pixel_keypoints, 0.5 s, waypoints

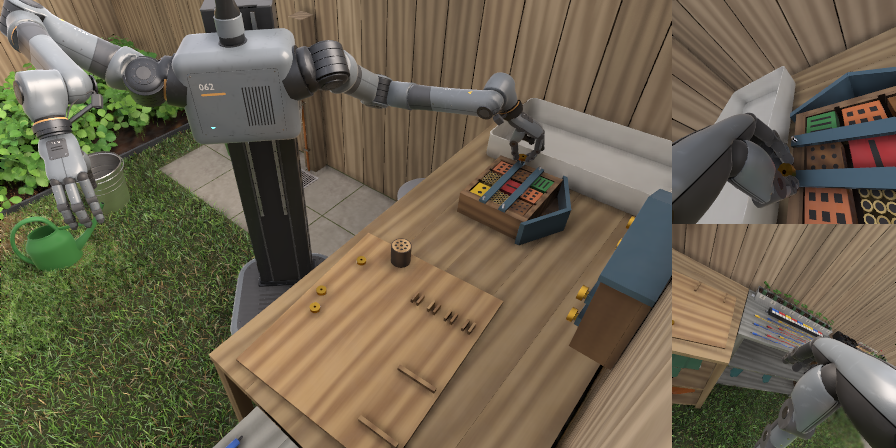R -486 -47 954, 6 73 68, 37 62 -69, 96, tips 17 -13 122, 29 106 123, 6 107 125, -18 107 121. L 548 -199 1399, 4 74 67, -98 -11 18, 16, tips 17 -29 123, 25 -60 124, 6 -62 124, -14 -43 56. Base. Camera 946, -5 -73 -68

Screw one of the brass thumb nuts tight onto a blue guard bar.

R230389500t500500500 L694345502681398501688399503t502485496i499508497m500507497r500500500 B500500500
